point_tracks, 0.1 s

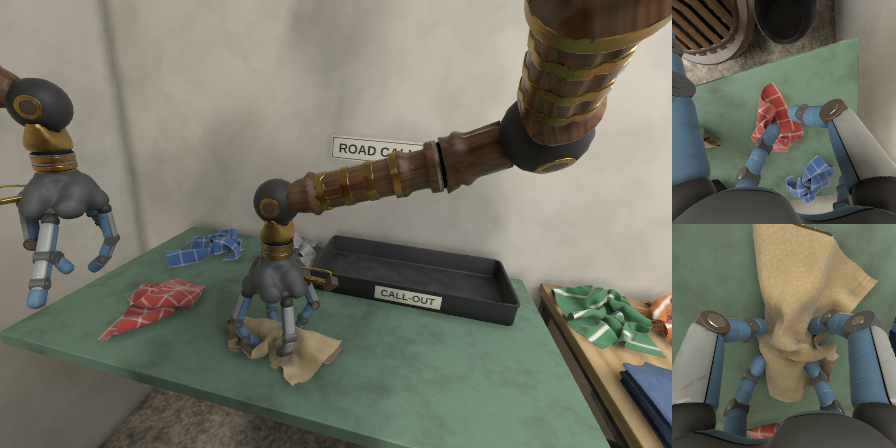R -121 224 690, -6 93 36, -90 11 -43, 70, tips 0 -42 178, 50 5 177, 5 47 177, -42 -6 177. L -482 76 630, -6 93 36, -96 4 -26, 22, tips 0 21 179, 145 0 158, 0 -21 179, -146 0 157. Base. Camera 485, 6 -93 -36
0: (276.5, 280.8, 0.647)
1: (297.1, 326.1, 0.709)
2: (254.9, 336.8, 0.670)
3: (0.000, -0.042, 0.178)
4: (0.050, 0.005, 0.177)
5: (0.005, 0.047, 0.177)
6: (-0.042, -0.006, 0.177)
10: (64.2, 202.5, 0.586)
11: (66.2, 263.9, 0.624)
12: (92.3, 262.2, 0.636)
13: (0.000, 0.021, 0.179)
14: (0.145, 0.000, 0.158)
15: (0.000, -0.021, 0.179)
16: (-0.146, 0.000, 0.157)
base: (0.000, 0.000, 0.000)

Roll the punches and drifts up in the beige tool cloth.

0: (276.7, 280.8, 0.647)
1: (293.7, 327.0, 0.706)
2: (259.2, 335.8, 0.674)
3: (0.000, -0.037, 0.177)
4: (0.045, 0.000, 0.177)
5: (0.000, 0.041, 0.176)
6: (-0.039, 0.000, 0.176)
10: (64.3, 202.5, 0.586)
11: (66.2, 263.9, 0.625)
12: (92.3, 262.2, 0.636)
13: (0.000, 0.022, 0.179)
14: (0.146, 0.000, 0.158)
